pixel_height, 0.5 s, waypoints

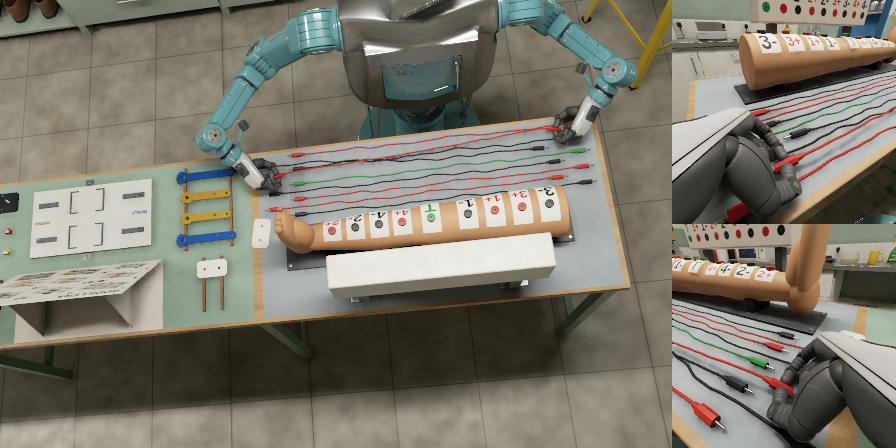R -395 1802 736, 63 76 16, 25 0 -97, 1, tips 18 35 106, 19 56 108, 6 45 63. L 355 1802 830, -65 75 7, 10 0 99, 1, tips 19 -35 106, 19 -56 108, 7 -45 62. Base. Camera 1808, -12 94 31, 99 13 0

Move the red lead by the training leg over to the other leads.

R279177002500500500505t500496500i500503500m500500500 L552131002500500500505t500504499i499497501m500500500
